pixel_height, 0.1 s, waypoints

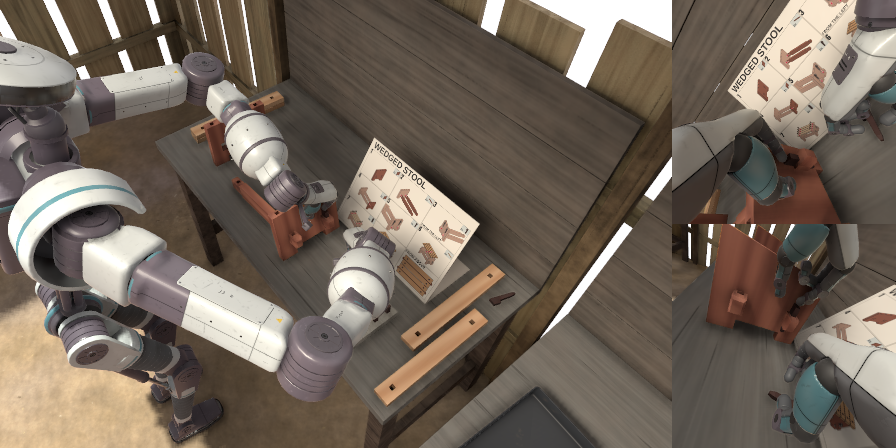R 49 1285 850, 0 100 -1, -20 0 98, 12, tips 24 36 134, 26 81 136, 9 54 93. L -58 1184 965, -14 96 25, -79 5 -61, 15, tips 22 -33 153, 23 -83 155, 9 -54 93. Base. Camera 1323, 0 79 61, 100 0 0

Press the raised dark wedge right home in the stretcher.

R354260035500500500501t500500500i500499500m500501500 L316212121498501505501t497501500i500499501m500500500 B500500500
